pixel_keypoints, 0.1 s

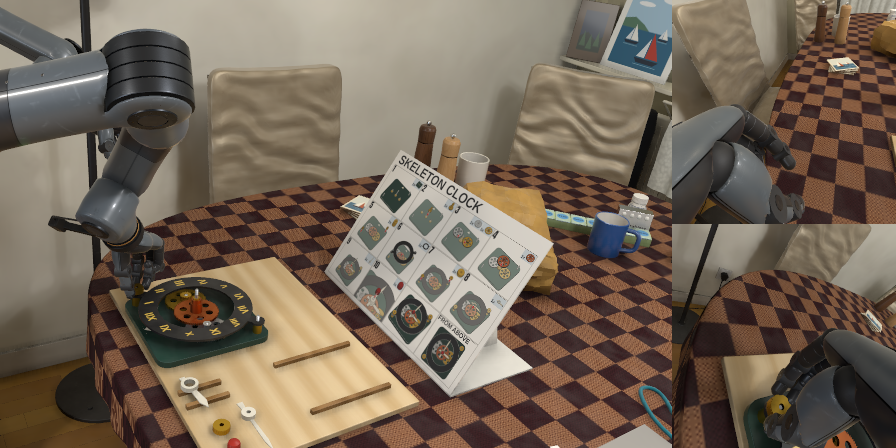R -354 107 1211, -9 89 44, 23 -41 88, 18, tips 17 29 124, 25 64 125, 6 63 125, -13 40 66. L -426 -119 1401, 36 92 14, -38 28 -88, 13, tips 16 -26 123, 25 -67 125, 6 -43 74, -13 -40 67. Base. Camera 736, 11 -89 -44

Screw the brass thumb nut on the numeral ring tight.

R297498501296592508303586494t503526490i499487495m500487494r500500497 L268329500286414498298408502t500500500i499500500m500500500r500500500 B500500500
